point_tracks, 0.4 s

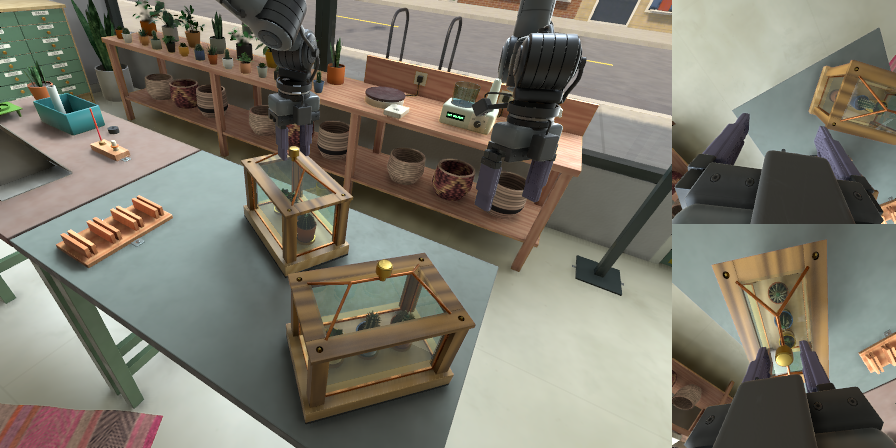R -93 -162 790, -8 79 61, -85 27 -46, 44. L 291 -46 600, -2 87 49, -93 16 -33, 94. Base. Camera 607, 8 -79 -61
0: (293.3, 95.4, 0.716)
1: (305.6, 147.3, 0.804)
2: (279.8, 152.4, 0.775)
10: (527.4, 124.1, 0.542)
11: (480.4, 200.7, 0.582)
12: (532.8, 191.4, 0.619)
base: (0.000, 0.000, 0.000)

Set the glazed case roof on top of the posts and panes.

0: (293.1, 83.7, 0.702)
1: (305.7, 137.8, 0.790)
2: (279.4, 142.7, 0.761)
10: (527.2, 124.1, 0.542)
11: (480.3, 200.7, 0.582)
12: (532.7, 191.3, 0.619)
